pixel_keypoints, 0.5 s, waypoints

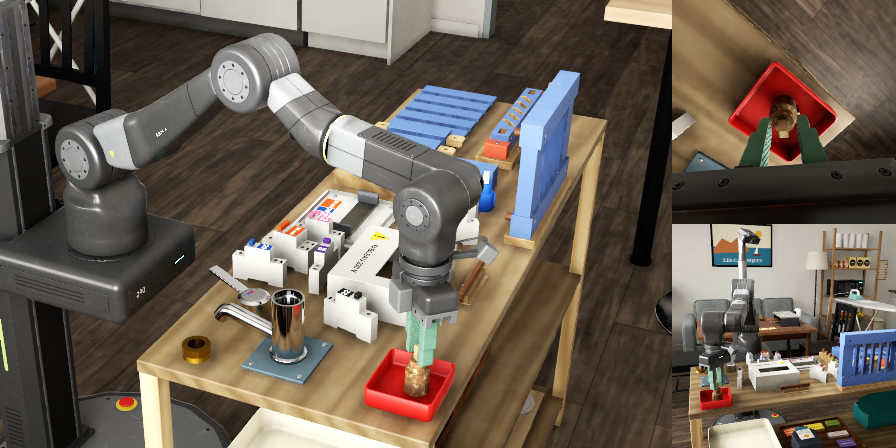R 116 174 1488, -2 88 47, 37 44 -82, 27. Base. Camera 1773, 2 -88 -47

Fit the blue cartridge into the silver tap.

R588500509577601507591623510 B500500500
